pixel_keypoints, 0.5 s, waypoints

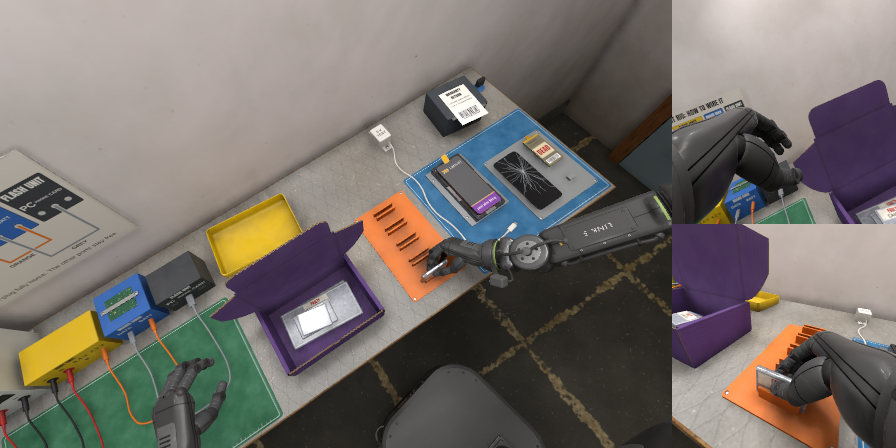R 220 102 772, -43 64 64, -62 -72 30, 3, tips 13 32 104, 17 49 106, 3 48 105, -10 49 103, -24 45 92. L -182 227 514, 20 -25 95, 51 85 11, 27, tips 13 -20 105, 18 -59 106, 3 -59 105, -10 -60 102, -23 -62 92. Base. Camera 808, -11 -40 -91

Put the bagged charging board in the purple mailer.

R638507446603564452597555450t502521491i499487494m500494498r500496499l501498499 L322829500387746501367705500t500500500i500500500m500500501l500500500 B500500500
